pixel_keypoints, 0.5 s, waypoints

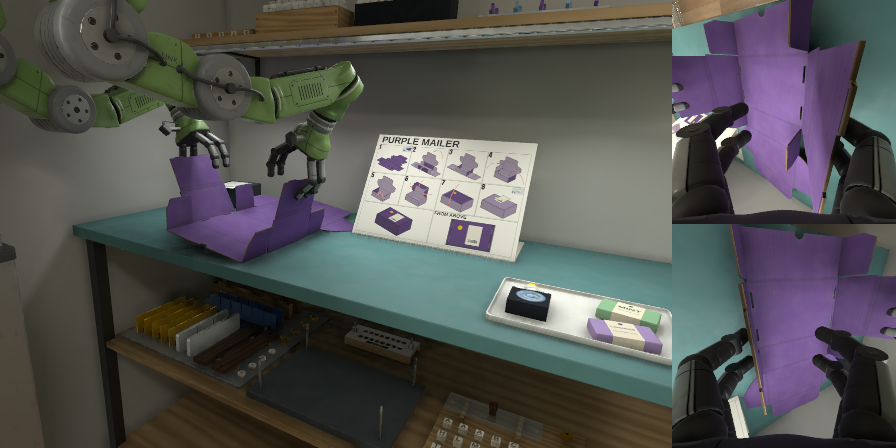R -108 -97 996, -47 75 47, -72 -63 29, 71, tips 19 -44 146, 18 43 146, -18 43 146, -18 -44 147. L -334 -138 1122, 42 91 -2, -76 36 54, 77, tips 19 45 146, 18 -48 146, -18 -48 146, -18 45 146. Base. Camera 320, 3 -97 -25

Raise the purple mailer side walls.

R470336497476424477442402492t500496500i500505500m500505500r500496500 L358330482355404499383393497t500502500i500500501m500500501r500502500 B500500500
